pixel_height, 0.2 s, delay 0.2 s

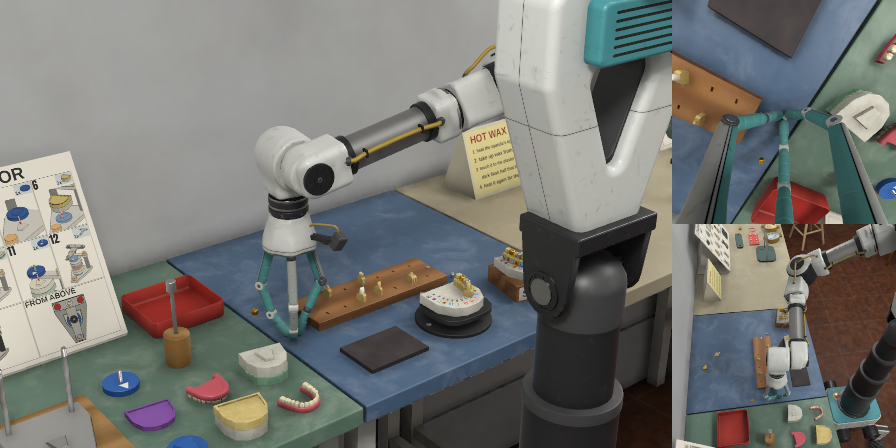R -76 856 1467, 0 100 0, -81 0 -58, 5, tips 0 -8 200, 8 4 200, -8 4 200. Base. Camera 869, 0 42 91, 100 1 0

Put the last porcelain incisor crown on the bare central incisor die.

R295330012500500500495t500503498i496498498m504498498 B500500500
